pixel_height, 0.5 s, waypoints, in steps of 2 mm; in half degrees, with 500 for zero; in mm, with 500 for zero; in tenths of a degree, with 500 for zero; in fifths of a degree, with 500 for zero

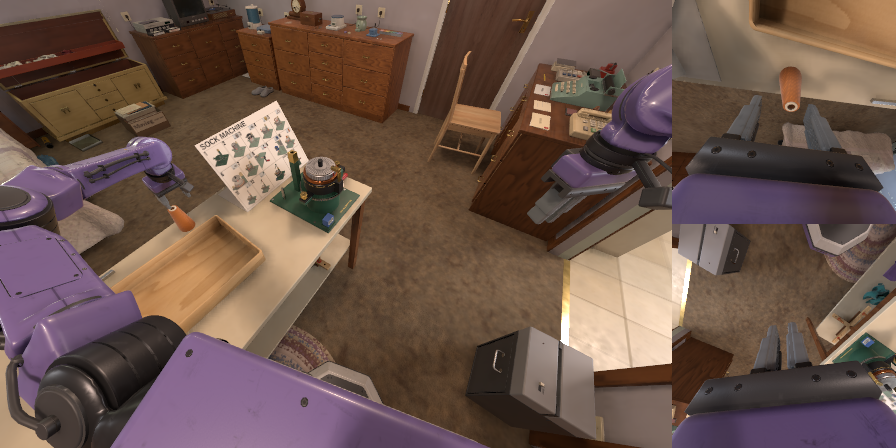R 397 327 279, 0 100 0, -99 0 -16, 14. L -543 548 537, -26 95 14, -57 -4 -82, 60. Base. Head 18 52. Camera 1476, 0 79 61, 100 0 0

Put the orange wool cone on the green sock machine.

R542213575 L167200455506482502500 B500500500
